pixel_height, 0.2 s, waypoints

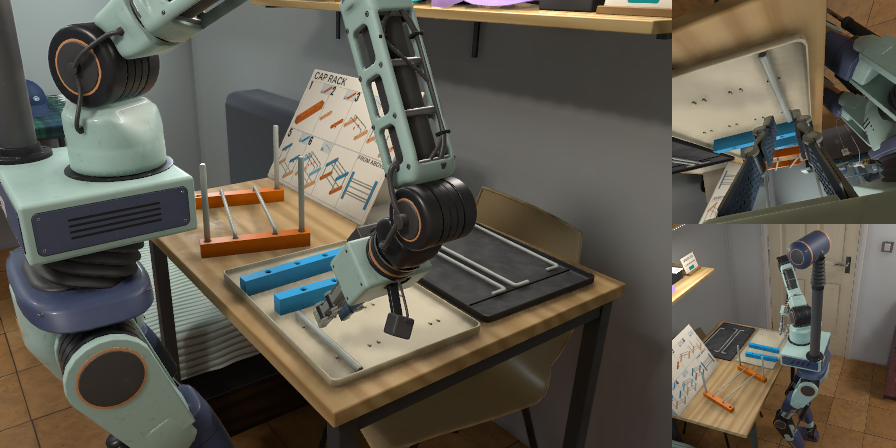R 0 429 738, -35 74 57, -85 0 -53, 24. Base. Camera 498, 0 37 93, 100 0 0

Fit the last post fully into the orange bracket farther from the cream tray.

R335318056500499499500 B501500500
